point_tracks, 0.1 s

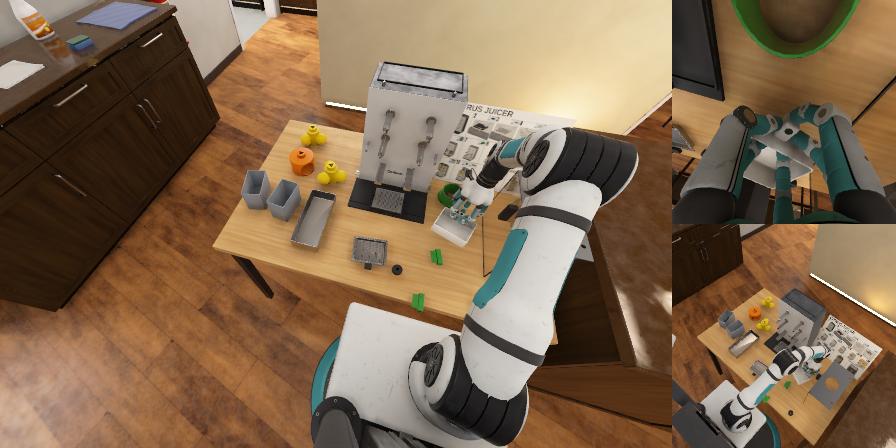R 447 -29 905, -17 68 72, 57 66 -49, 20, tips 0 -16 143, 24 -8 146, 9 13 143, -14 17 144, -21 -6 145. Base. Head 16 58. Camera 816, 0 -53 -85
0: (478.5, 189.2, 0.819)
1: (454.9, 211.5, 0.915)
2: (463.8, 218.6, 0.895)
3: (0.000, -0.016, 0.143)
4: (0.024, -0.008, 0.146)
5: (0.009, 0.013, 0.143)
6: (-0.014, 0.017, 0.144)
7: (-0.021, -0.006, 0.145)
base: (0.000, 0.000, 0.000)
head: (0.280, 1.013)

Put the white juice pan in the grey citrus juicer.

0: (478.0, 189.1, 0.818)
1: (456.2, 213.0, 0.909)
2: (461.9, 217.3, 0.897)
3: (0.000, -0.003, 0.135)
4: (-0.008, 0.003, 0.125)
5: (-0.004, -0.006, 0.128)
6: (0.004, -0.003, 0.128)
7: (0.005, 0.001, 0.128)
